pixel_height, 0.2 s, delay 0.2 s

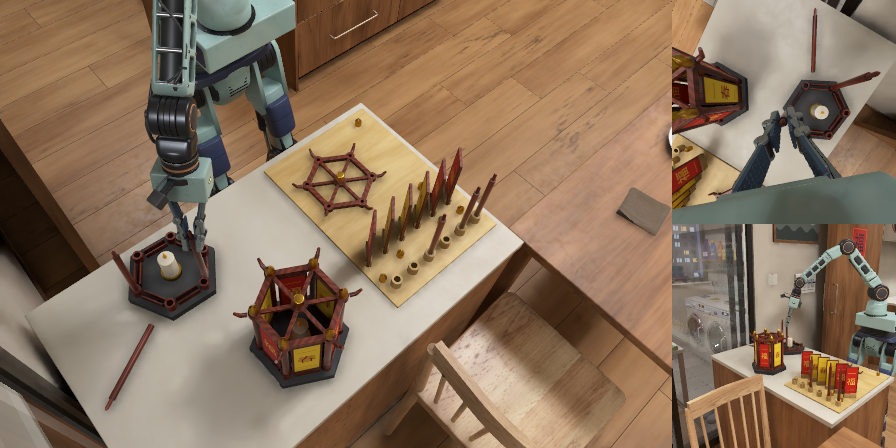R -238 966 549, -1 96 -27, -100 0 6, 13. Base. Camera 1190, 4 85 52, 100 -4 0

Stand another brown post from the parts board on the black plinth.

R190244207499500500495 B500500500
